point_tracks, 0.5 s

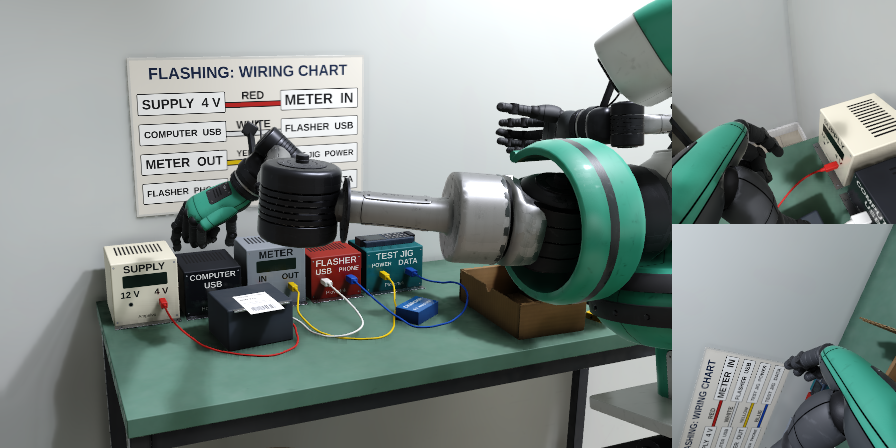R 295 -187 1347, -95 -18 25, 22 16 96, 96, tips 15 -12 123, 21 106 124, 4 106 125, -13 107 122, -28 104 102. L -226 31 1308, -18 74 64, 93 -9 37, 51, tips 15 -2 125, 15 -91 125, 6 -43 74, -10 -40 66, -21 -39 60. Base. Camera 527, 0 -97 -25
0: (573.7, 126.2, 1.317)
1: (502.8, 106.4, 1.292)
2: (503.7, 125.6, 1.403)
3: (0.015, -0.012, 0.123)
4: (0.021, 0.106, 0.124)
5: (0.004, 0.106, 0.125)
6: (-0.013, 0.107, 0.122)
7: (-0.028, 0.104, 0.102)
10: (207.7, 186.6, 1.231)
11: (222.7, 239.1, 1.321)
12: (181.7, 243.2, 1.295)
13: (0.015, -0.002, 0.125)
14: (0.015, -0.091, 0.125)
15: (0.006, -0.043, 0.074)
16: (-0.010, -0.040, 0.066)
17: (-0.021, -0.039, 0.060)
base: (0.000, 0.000, 0.000)

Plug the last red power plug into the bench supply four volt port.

done
